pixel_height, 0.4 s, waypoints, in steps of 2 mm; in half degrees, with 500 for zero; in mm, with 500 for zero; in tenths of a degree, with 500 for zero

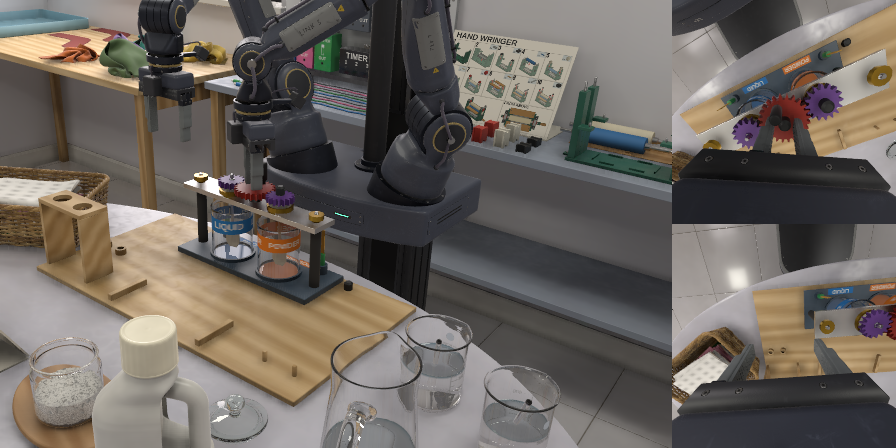R -316 413 1356, 0 100 0, 81 0 -59, 85. L -132 461 1222, 0 100 0, 40 0 -92, 26. Base. Camera 1385, 2 41 91, 100 -5 0

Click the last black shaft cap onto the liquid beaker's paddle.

R168129486500499500500 L252165477500499500499 B500500500
